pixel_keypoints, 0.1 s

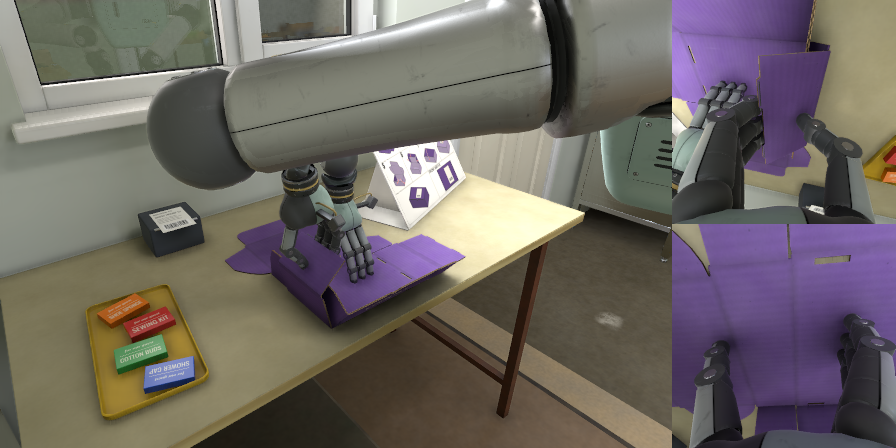R 10 76 994, 2 89 46, 60 36 -71, 126, tips 0 -76 145, 23 74 146, 0 74 146, -23 74 147. L -41 56 819, 10 79 61, -80 43 -42, 23, tips 0 24 146, 23 -16 146, 0 -16 147, -23 -17 147. Base. Camera 544, -2 -89 -46

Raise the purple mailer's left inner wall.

R503485502486538499523576506t500505502i500496501m500497501r500497501 L466467502471550507482541497t500491498i500502500m500503500r500504499 B500500500
